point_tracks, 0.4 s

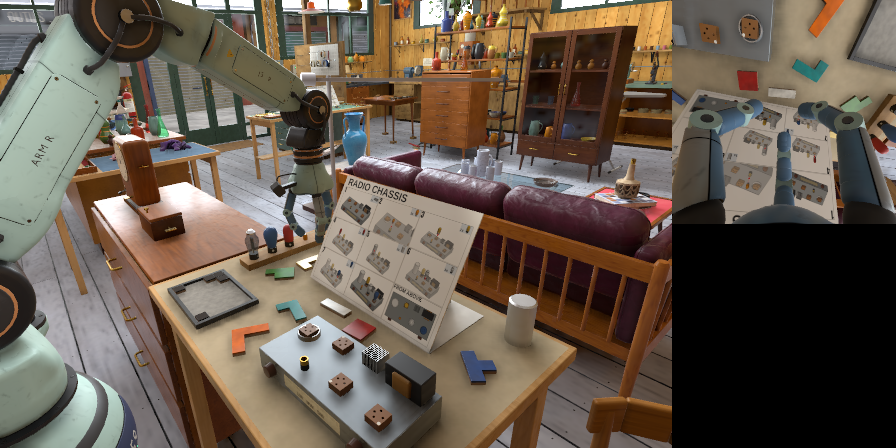R -48 13 863, 5 93 37, -35 -33 88, 44, tips 0 -36 147, 23 13 147, -23 13 147. Base. Camera 565, -5 -92 -38
0: (308.8, 174.7, 0.819)
1: (317.4, 234.5, 0.836)
2: (308.5, 224.1, 0.891)
3: (0.000, -0.036, 0.147)
4: (0.023, 0.013, 0.147)
5: (-0.023, 0.013, 0.147)
base: (0.000, 0.000, 0.000)

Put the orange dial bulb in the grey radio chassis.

0: (308.8, 174.6, 0.819)
1: (315.8, 232.5, 0.845)
2: (309.9, 225.7, 0.882)
3: (0.000, -0.023, 0.145)
4: (0.011, 0.006, 0.143)
5: (-0.010, 0.006, 0.143)
base: (0.001, 0.002, 0.004)
